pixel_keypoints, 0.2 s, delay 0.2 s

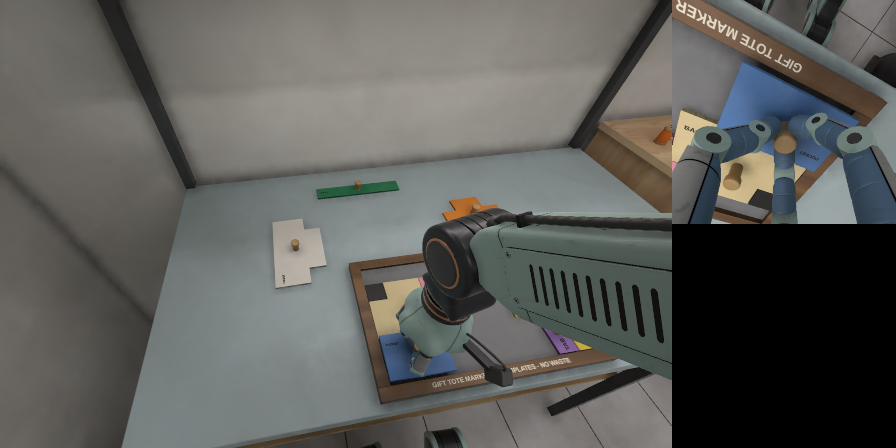R 131 195 480, 0 67 74, -99 8 -8, 9, tips 0 -11 146, 11 6 146, -11 7 146. Base. Camera 528, 0 -68 -73

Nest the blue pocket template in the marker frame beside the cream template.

R603633503590684501577686502t500510495i488494493m513492492 B500500500
